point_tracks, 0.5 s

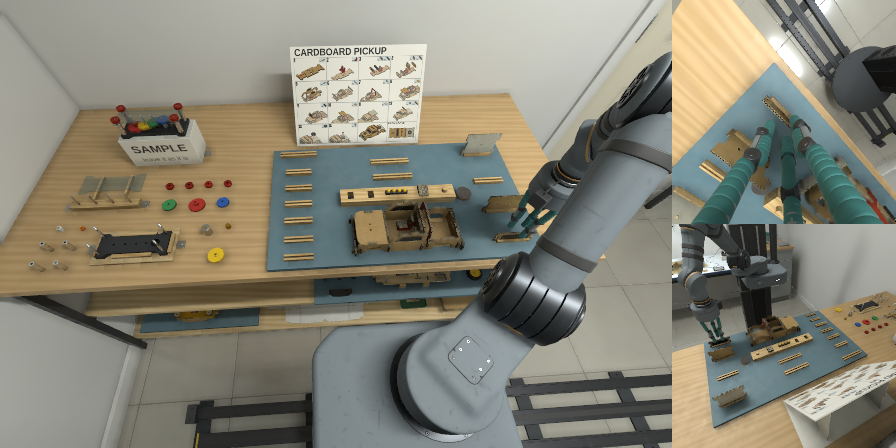R 488 7 833, 0 54 84, 6 84 -54, 28. Base. Camera 776, 0 -54 -84
0: (545.2, 198.2, 0.732)
1: (516.4, 218.2, 0.846)
2: (523.3, 233.6, 0.820)
base: (0.000, 0.000, 0.000)

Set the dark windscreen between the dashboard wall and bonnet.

0: (541.6, 202.9, 0.744)
1: (513.6, 222.1, 0.858)
2: (520.4, 237.4, 0.832)
